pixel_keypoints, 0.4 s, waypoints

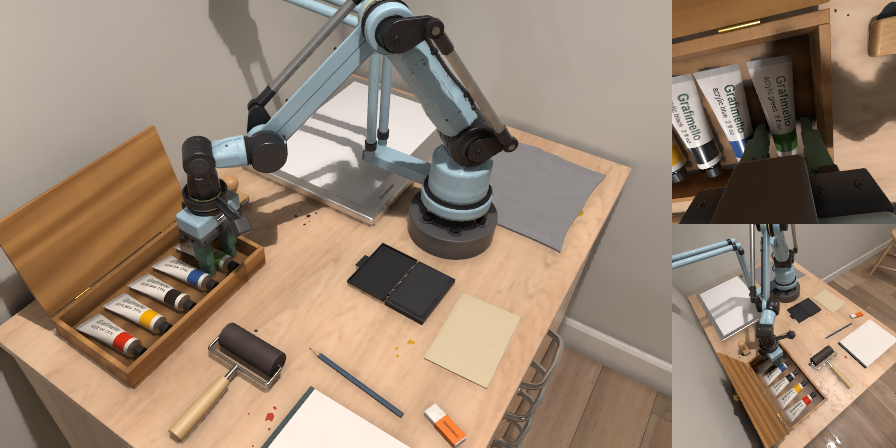R -202 58 1024, 0 73 68, 57 -56 60, 41. Camera 765, 0 -73 -69

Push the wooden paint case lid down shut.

R354387446359496444369460454
